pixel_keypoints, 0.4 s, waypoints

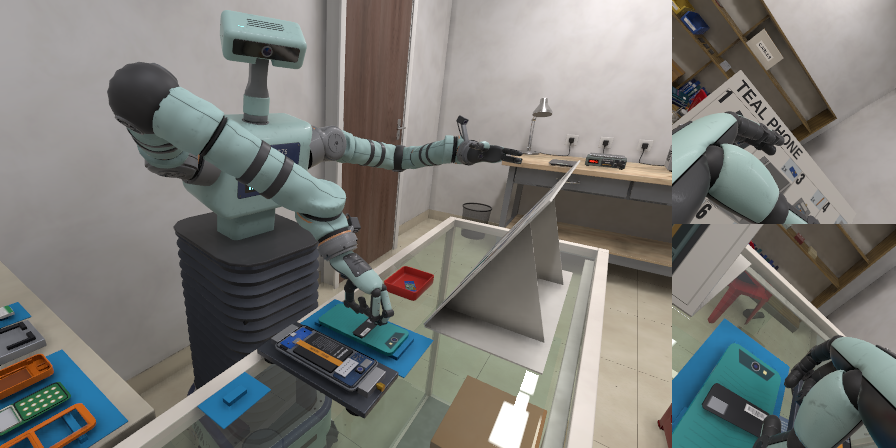R 50 156 594, 1 94 34, 66 25 -71, 18, tips 14 18 91, 14 61 92, 5 36 62. L 360 -165 819, -35 14 -93, -91 -30 29, 81, tips 13 10 103, 18 -89 104, 3 -89 105. Base. Camera 393, 2 -94 -34

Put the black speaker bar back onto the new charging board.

R535540531523631522540641538t500500500i500500500m501500500 L654393500634382500680398500 B500500500
